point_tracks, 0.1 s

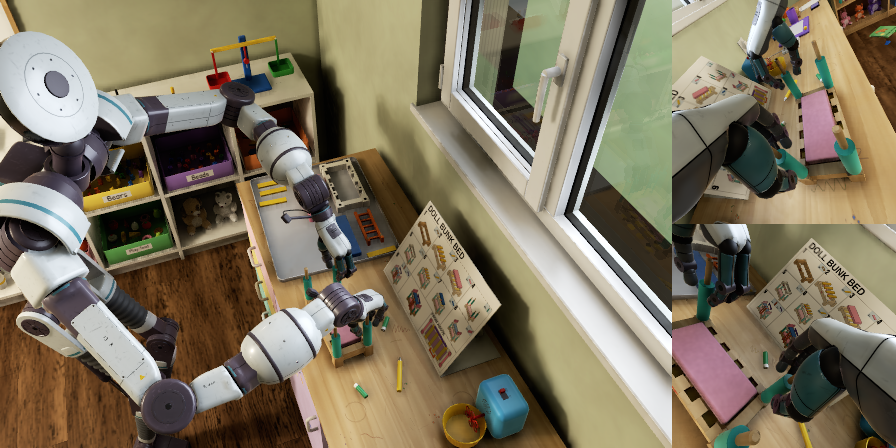R 82 279 1726, 5 70 71, 70 -53 48, 35, tips 21 30 153, 34 86 155, 9 86 155. L -1 134 1874, 4 71 71, -67 -50 54, 35, tips 22 -30 153, 34 -86 155, 9 -86 154. Base. Camera 1564, -5 -70 -71
0: (364.0, 297.0, 1.640)
1: (357.9, 330.0, 1.713)
2: (371.4, 317.9, 1.739)
3: (0.021, 0.030, 0.153)
4: (0.034, 0.086, 0.155)
5: (0.009, 0.086, 0.155)
10: (333.1, 240.2, 1.789)
11: (328.6, 262.8, 1.889)
12: (340.9, 272.7, 1.859)
13: (0.022, -0.030, 0.153)
14: (0.034, -0.086, 0.155)
15: (0.009, -0.086, 0.154)
base: (0.000, 0.000, 0.000)

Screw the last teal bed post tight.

0: (365.0, 298.0, 1.639)
1: (361.2, 332.1, 1.708)
2: (369.2, 317.0, 1.742)
10: (332.6, 240.4, 1.789)
11: (326.8, 265.0, 1.884)
12: (342.8, 271.1, 1.863)
13: (0.021, -0.030, 0.153)
14: (0.034, -0.086, 0.154)
